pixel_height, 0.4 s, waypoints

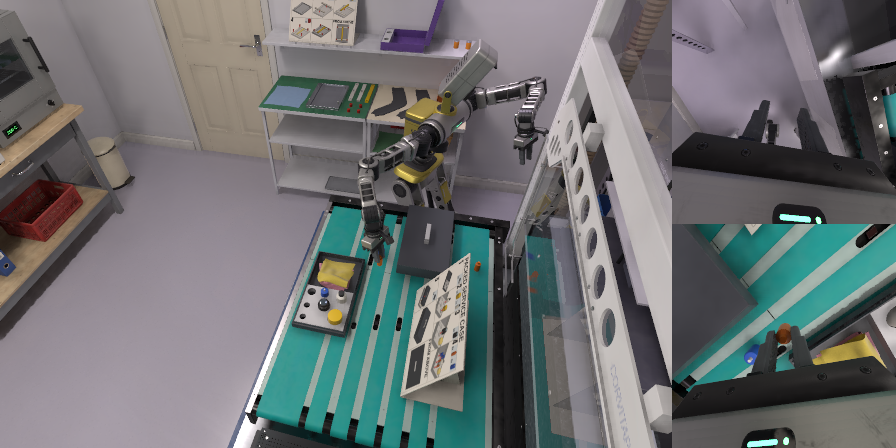R 118 1265 1054, 16 98 -13, -64 0 -77, 20. L 792 1189 1529, 20 97 -17, -76 5 -65, 40. Base. Camera 1370, -3 71 70, 100 4 0

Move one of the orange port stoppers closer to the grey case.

R376266045500500500496 L525158182 B500500500
